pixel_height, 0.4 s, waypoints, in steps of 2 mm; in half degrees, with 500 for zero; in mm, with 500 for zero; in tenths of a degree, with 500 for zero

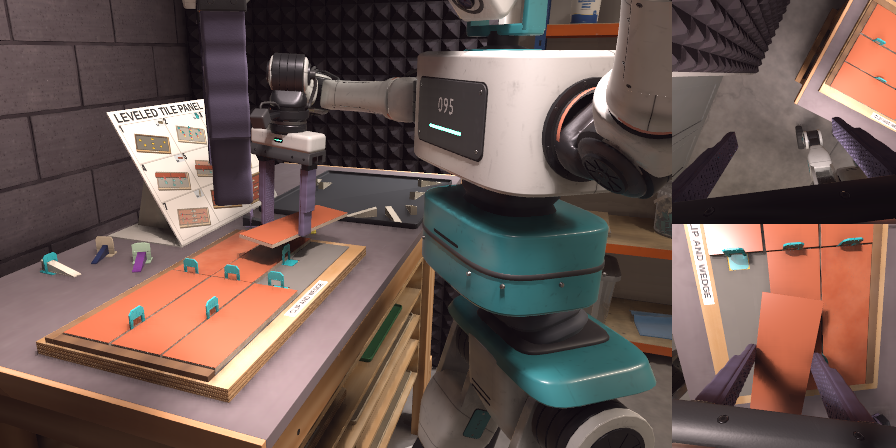R -91 291 912, -6 100 2, -82 -6 57, 75. L -85 84 410, 0 100 0, -24 0 97, 128. Base. Camera 1277, 0 31 95, 100 1 0

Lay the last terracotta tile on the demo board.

R299234493501476500490 L227165596500500500500 B500500500
